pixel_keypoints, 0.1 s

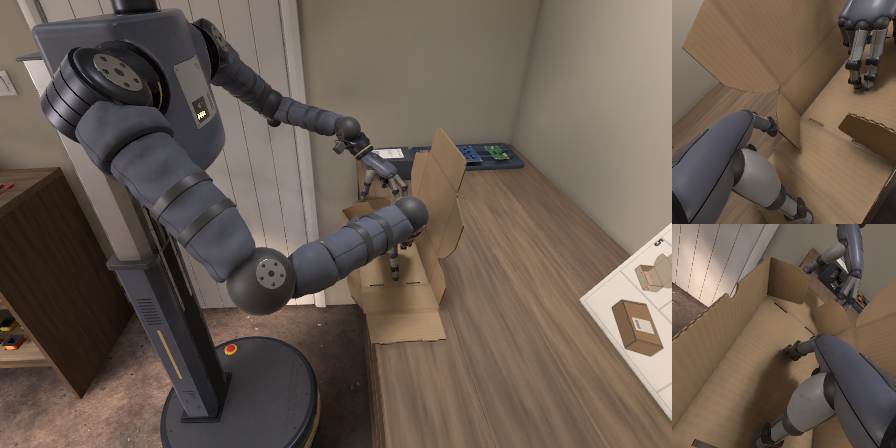R 135 83 888, 7 81 58, 0 -58 81, 96, tips 15 -13 123, 23 105 125, 6 106 125, -10 40 66, -21 39 60. L 134 -69 1066, 6 91 42, -90 -13 42, 96, tips 15 12 123, 23 -106 124, 6 -107 125, -10 -40 66, -21 -39 60. Base. Camera 1439, -5 -83 -55

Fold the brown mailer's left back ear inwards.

R556498510557581510552538504t498512503i501501500m500490502r500500500l500500500 L543403481529456502562469482t500500500i501496498m500500500r500500500l500500500 B500500500
